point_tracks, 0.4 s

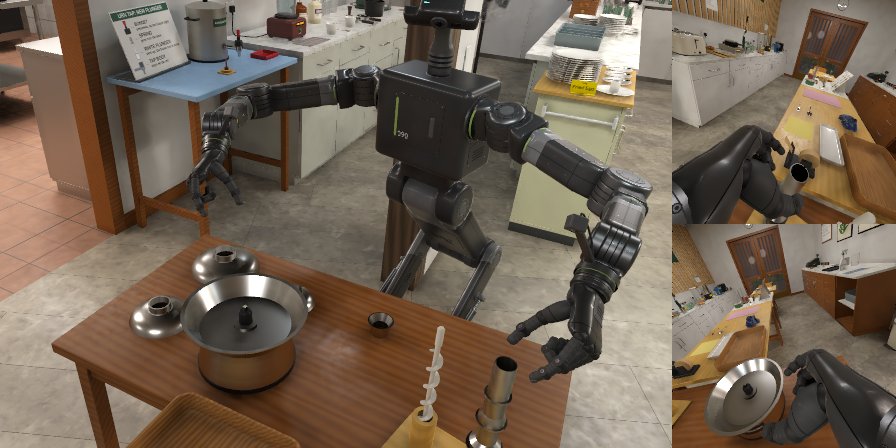R -254 -41 1207, 48 86 -15, -74 31 -60, 49, tips 15 3 125, 15 91 125, 7 44 74, -10 40 66, -21 39 59. L 282 194 806, -79 57 22, -12 -50 86, 41, tips 15 -8 124, 15 -85 126, 6 -44 75, -10 -40 67, -21 -39 60. Base. Camera 856, 5 -86 -50
0: (195.5, 158.5, 1.226)
1: (233.1, 199.9, 1.228)
2: (205.8, 209.0, 1.186)
3: (0.015, 0.003, 0.125)
4: (0.015, 0.091, 0.125)
5: (0.007, 0.044, 0.074)
6: (-0.010, 0.040, 0.066)
7: (-0.021, 0.039, 0.059)
10: (599.0, 311.0, 0.780)
11: (517.7, 340.7, 0.832)
12: (535.2, 369.9, 0.780)
13: (0.015, -0.008, 0.124)
14: (0.015, -0.085, 0.126)
15: (0.006, -0.044, 0.075)
16: (-0.010, -0.040, 0.067)
17: (-0.021, -0.039, 0.060)
base: (0.000, 0.000, 0.000)

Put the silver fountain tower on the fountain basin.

0: (195.5, 158.5, 1.225)
1: (233.1, 199.9, 1.228)
2: (205.9, 209.0, 1.186)
3: (0.015, 0.004, 0.125)
5: (0.007, 0.044, 0.075)
6: (-0.010, 0.040, 0.067)
7: (-0.022, 0.039, 0.059)
10: (579.1, 324.0, 0.789)
11: (501.2, 354.9, 0.837)
12: (514.6, 379.6, 0.794)
13: (0.015, -0.015, 0.124)
14: (0.015, -0.079, 0.126)
15: (0.006, -0.043, 0.074)
16: (-0.010, -0.040, 0.065)
17: (-0.021, -0.039, 0.059)
